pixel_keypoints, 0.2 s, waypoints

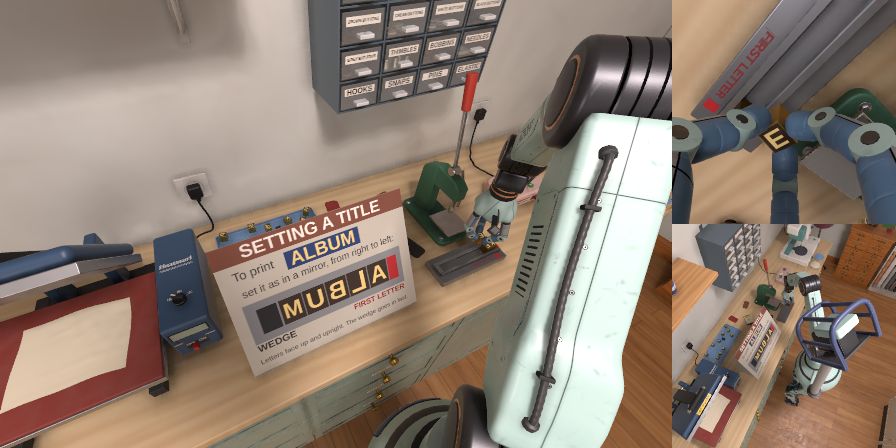R 377 30 800, 0 67 75, -61 -59 53, 15, tips 0 -18 146, 8 5 145, -16 10 146. Base. Head -25 47. Camera 1570, 0 -68 -74

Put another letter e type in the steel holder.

R661479529647528530640522518t500508496i495495497m509492495
